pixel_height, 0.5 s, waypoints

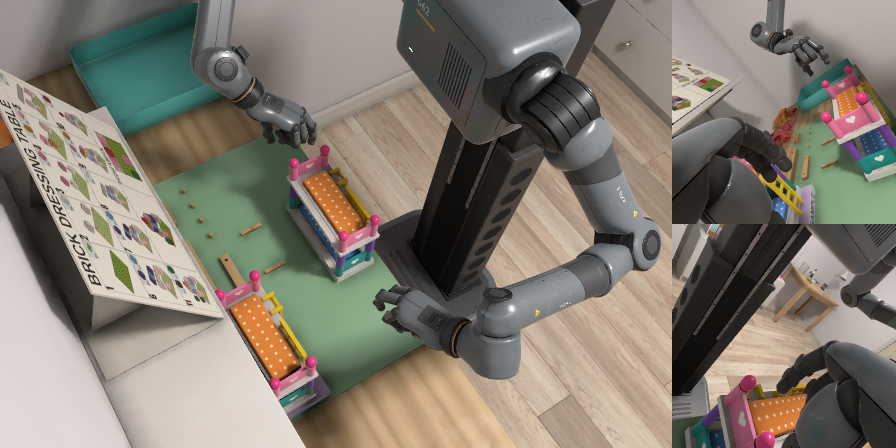R -21 1163 867, 13 99 -9, 96 -15 -23, 44, tips 16 5 124, 27 87 125, 6 44 75, -13 40 66. L 188 1165 489, -27 94 21, 74 34 -58, 60, tips 17 -9 123, 27 -84 125, 6 -85 125, -13 -40 66. Base. Camera 1415, 5 86 50, 100 -6 0

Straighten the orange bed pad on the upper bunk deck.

R326177218496434512499t500500500i500500500m500500500r500500499 L401316250500500500499t500500500i500500500m500500500r500500500 B500500500
